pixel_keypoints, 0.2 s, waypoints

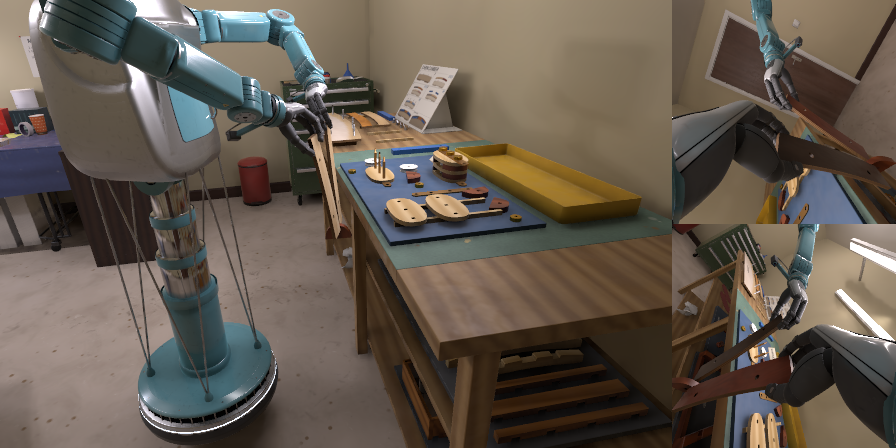R -52 -185 945, 56 63 54, 23 -74 63, 37, tips 16 22 124, 22 80 125, 4 67 123. L -25 -260 1096, 40 91 -3, 10 -1 100, 37, tips 15 -19 124, 21 -78 125, 5 -64 122. Base. Camera 1266, -5 -91 -41

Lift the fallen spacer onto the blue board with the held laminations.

R444277470474350478480333469t507531490i498470492m500500501 L471260478490324470488317483t506473493i499528492m501502500 B500500500
